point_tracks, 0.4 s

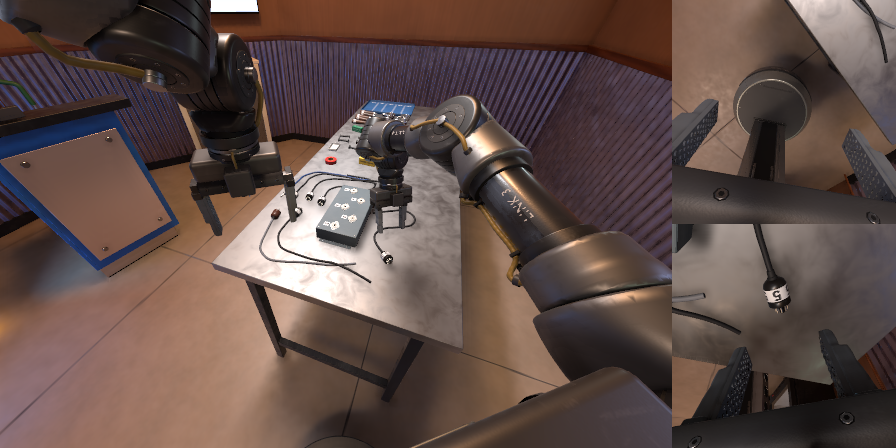R 165 8 720, 9 92 38, 96 -18 21, 60. L -133 -7 399, 0 74 67, 96 -18 21, 110. Camera 628, 0 -74 -67
0: (389.8, 186.4, 0.674)
1: (377.7, 228.0, 0.712)
2: (402.1, 223.0, 0.728)
10: (234.6, 150.7, 0.319)
11: (293.7, 212.1, 0.412)
12: (213.0, 226.3, 0.385)

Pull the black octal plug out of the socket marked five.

0: (390.6, 181.5, 0.664)
1: (378.4, 224.0, 0.701)
2: (403.2, 219.0, 0.718)
10: (234.8, 150.7, 0.319)
11: (293.8, 212.1, 0.413)
12: (213.2, 226.3, 0.386)
